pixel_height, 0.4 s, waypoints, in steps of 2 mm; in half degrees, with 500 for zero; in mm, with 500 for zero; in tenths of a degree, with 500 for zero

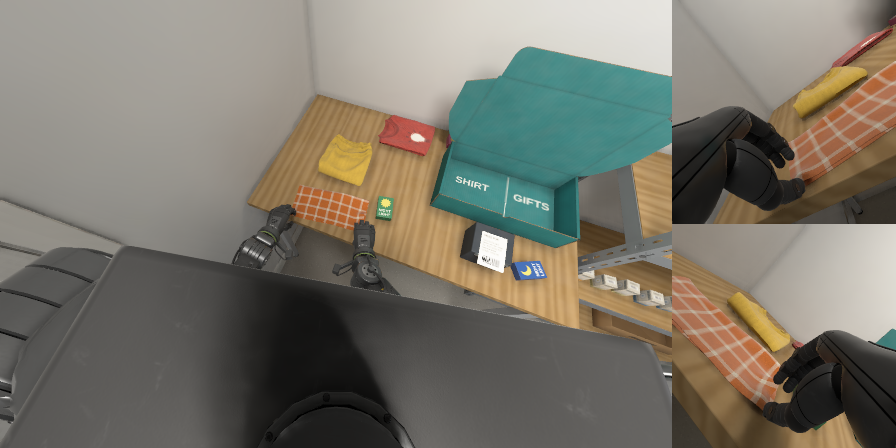R 72 689 275, 2 88 47, 4 -48 88, 19, tips 12 23 105, 17 55 105, 3 55 105, -11 56 102, -23 58 91. L -149 688 328, 21 87 44, -19 48 -86, 19, tips 13 -23 104, 17 -55 105, 4 -55 105, -10 -55 102, -23 -58 92. Base. Camera 1538, 0 91 41, 100 0 0

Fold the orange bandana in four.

R357232426500500500501t500500500m500500500r500500500l500500500 L291217426500500500501t500500500i500501500m499500500r500500500 B500500500
